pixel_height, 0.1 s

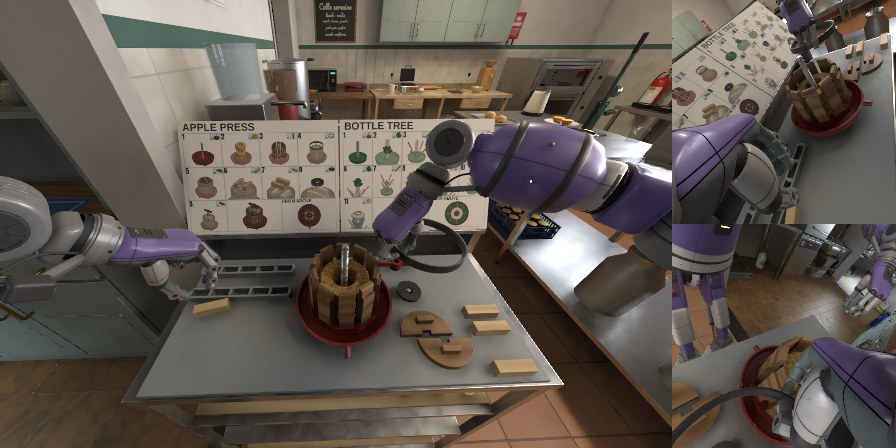R 123 332 317, 12 99 6, -88 14 -45, 0, tips 17 37 106, 19 53 107, 6 45 63, -10 42 56. L -239 319 235, 0 100 0, -68 0 -73, 22, tips 15 -28 125, 24 -65 125, 7 -66 125, -10 -40 66. Base. Head -12 38. Camera 518, 0 61 79, 100 0 0

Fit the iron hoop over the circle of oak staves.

R377247212500519500500t502514491i503486491m500500500r500500500 L195286198500500500501t500500499i500500500m500500500r500500500 B500500500 E500500
